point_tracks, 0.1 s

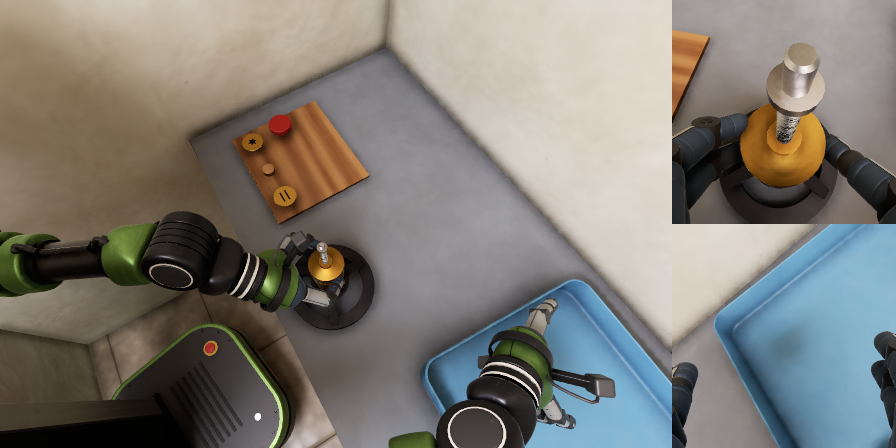R 296 186 503, 70 19 68, -6 98 -21, 126, tips 0 -75 146, 12 74 147, -12 74 147. L -19 69 607, 57 -7 82, 59 72 -35, 51, tips 0 34 145, 12 -34 146, -12 -35 146. Base. Camera 1522, -5 -41 -91
0: (520.7, 366.6, 0.420)
1: (548.8, 305.0, 0.518)
2: (556.4, 418.3, 0.487)
3: (0.000, -0.075, 0.146)
4: (0.012, 0.074, 0.147)
5: (-0.012, 0.074, 0.147)
10: (271.9, 279.0, 0.509)
11: (336.4, 281.9, 0.595)
12: (311.1, 248.8, 0.620)
13: (0.000, 0.034, 0.145)
14: (0.012, -0.034, 0.146)
15: (-0.012, -0.035, 0.146)
base: (0.000, 0.000, 0.000)

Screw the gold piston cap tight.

0: (520.9, 366.1, 0.421)
1: (549.0, 304.8, 0.519)
2: (556.6, 418.0, 0.487)
10: (263.6, 255.4, 0.525)
11: (326.4, 280.7, 0.598)
12: (320.6, 248.6, 0.621)
13: (0.000, 0.018, 0.142)
14: (0.012, -0.021, 0.144)
15: (-0.012, -0.021, 0.144)
